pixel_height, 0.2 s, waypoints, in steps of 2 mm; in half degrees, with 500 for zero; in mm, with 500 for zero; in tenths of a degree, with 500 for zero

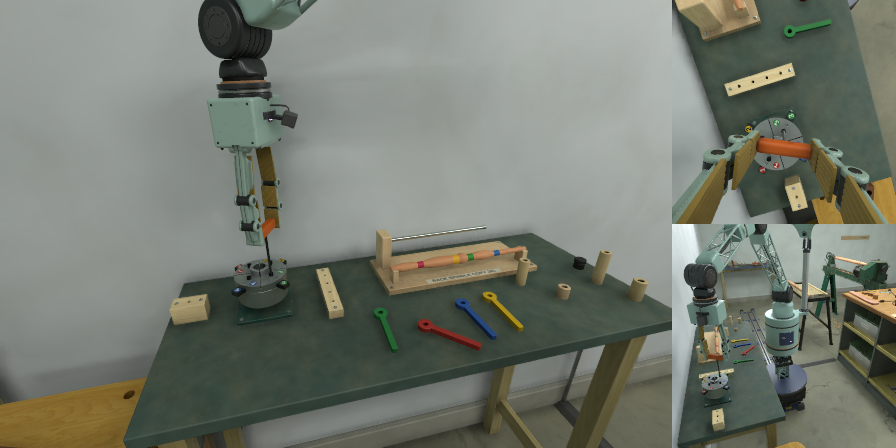R -156 256 594, 0 100 0, -23 0 -97, 73. Base. Camera 1325, -2 40 92, 100 4 0

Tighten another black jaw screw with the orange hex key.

R264225534500502500491 B500500499
